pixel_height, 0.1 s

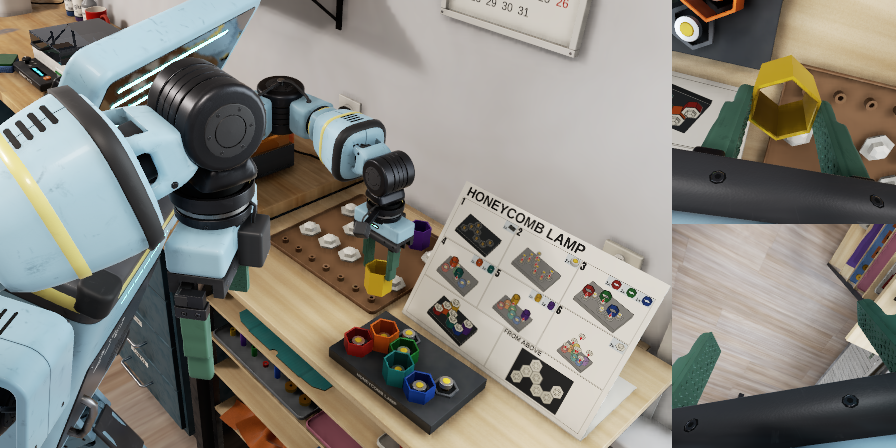R -90 428 476, 0 100 0, 15 0 99, 110. L 117 794 1046, 0 100 0, -69 0 72, 47. Base. Camera 927, 2 55 83, 100 -4 0

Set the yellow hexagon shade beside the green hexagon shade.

R220317500500500500500 L394280137500500500494 B500500500
